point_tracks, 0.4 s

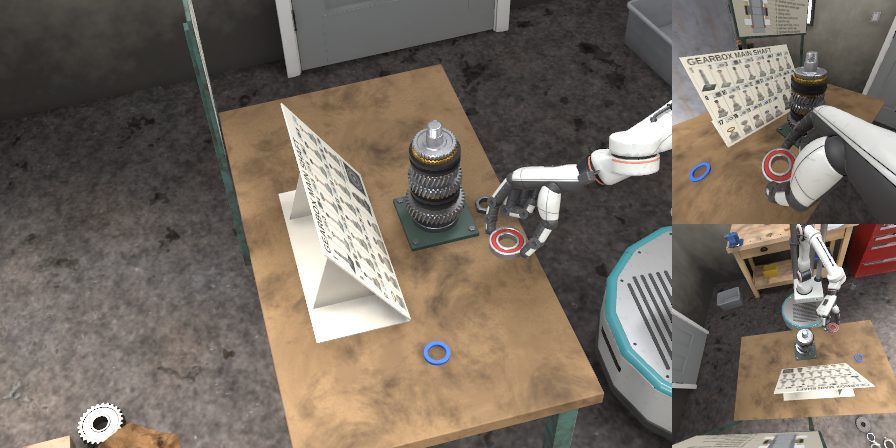R 339 26 1790, -35 86 38, -69 -51 52, 42, tips 21 23 177, 21 109 178, 9 64 89, -14 61 79, -31 59 72. Camera 1510, -9 -66 -75
0: (535.0, 182.6, 1.744)
1: (521.1, 244.5, 1.774)
2: (496.1, 228.0, 1.806)
3: (0.021, 0.023, 0.177)
4: (0.021, 0.109, 0.178)
5: (0.009, 0.064, 0.089)
6: (-0.014, 0.061, 0.079)
7: (-0.031, 0.059, 0.072)

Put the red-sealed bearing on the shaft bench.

0: (540.5, 218.6, 1.793)
1: (524.2, 276.2, 1.827)
2: (505.7, 263.7, 1.852)
3: (0.023, 0.055, 0.170)
4: (0.025, 0.079, 0.172)
6: (-0.014, 0.060, 0.080)
7: (-0.030, 0.059, 0.073)
